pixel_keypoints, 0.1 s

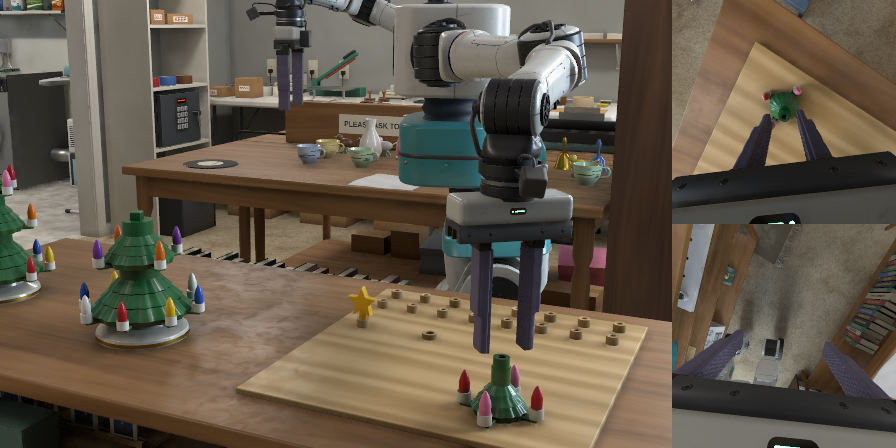R -101 -274 1941, 0 97 22, 17 -22 96, 128. L 189 129 970, 0 97 23, -98 5 -21, 40. Base. Camera 1203, 0 -97 -23

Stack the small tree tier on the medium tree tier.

R454236500 L669527503 B500500500
